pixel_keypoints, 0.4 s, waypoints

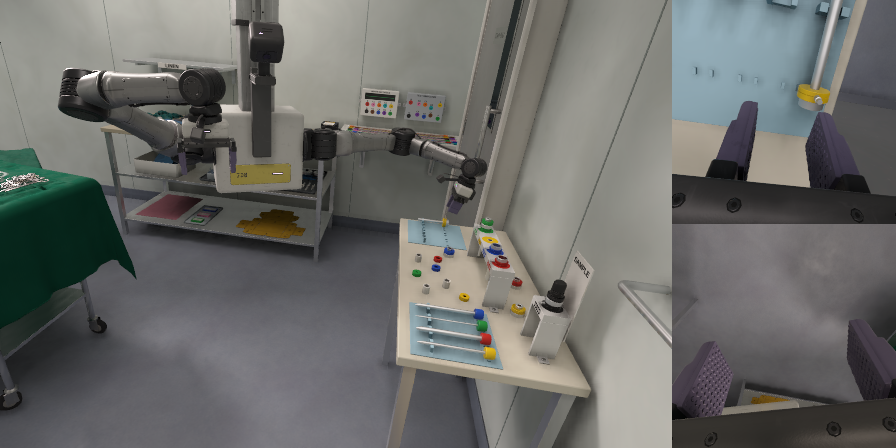R -291 -131 879, -7 90 43, -94 8 -32, 94. L 458 -65 1509, -33 83 44, 16 -42 90, 42. Base. Camera 1464, 7 -90 -43

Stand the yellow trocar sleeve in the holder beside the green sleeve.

R369333500 L629444531612476530614484531 B500500500
